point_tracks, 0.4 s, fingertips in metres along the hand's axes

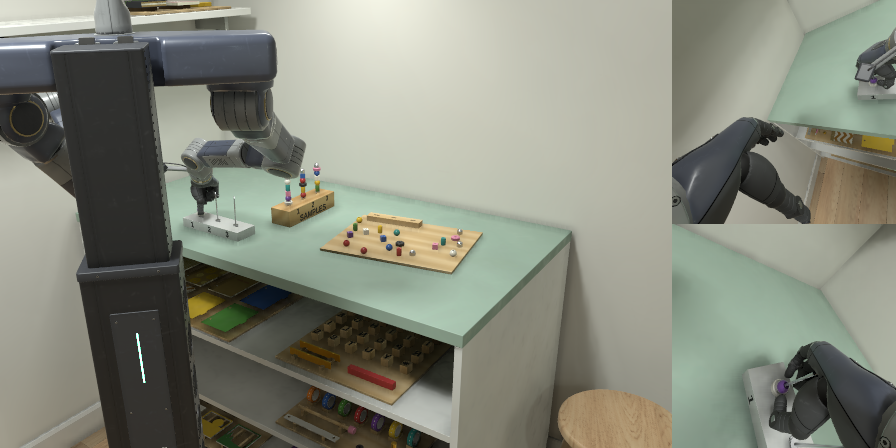R -391 -34 1902, 3 92 39, -15 -38 91, 15, tips 17 26 107, 17 68 108, 6 44 74, -10 41 63, -22 40 57. L -631 -125 1661, 2 93 36, 17 35 -92, 96, tips 15 12 123, 21 -106 124, 4 -106 125, -13 -107 122, -28 -104 102. Base. Camera 683, -2 -93 -36
0: (196.3, 171.9, 1.855)
1: (200.5, 213.4, 1.886)
2: (200.9, 209.0, 1.918)
3 thumb: (0.017, 0.026, 0.107)
4 index: (0.017, 0.068, 0.108)
5 middle: (0.006, 0.044, 0.074)
6 ring: (-0.010, 0.041, 0.063)
7 little: (-0.022, 0.040, 0.057)
10: (79.1, 127.3, 1.618)
11: (82.4, 180.5, 1.607)
12: (90.8, 167.7, 1.714)
13 thumb: (0.015, 0.012, 0.123)
14 index: (0.021, -0.106, 0.124)
15 middle: (0.004, -0.106, 0.125)
16 ring: (-0.013, -0.107, 0.122)
17 little: (-0.028, -0.104, 0.102)
base: (0.000, 0.000, 0.000)

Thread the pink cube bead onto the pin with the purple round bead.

0: (195.0, 160.7, 1.844)
1: (199.3, 202.5, 1.874)
2: (199.8, 198.4, 1.906)
4 index: (0.017, 0.067, 0.108)
6 ring: (-0.010, 0.041, 0.066)
7 little: (-0.021, 0.040, 0.058)
10: (79.1, 127.4, 1.618)
11: (82.4, 180.5, 1.607)
12: (90.8, 167.7, 1.714)
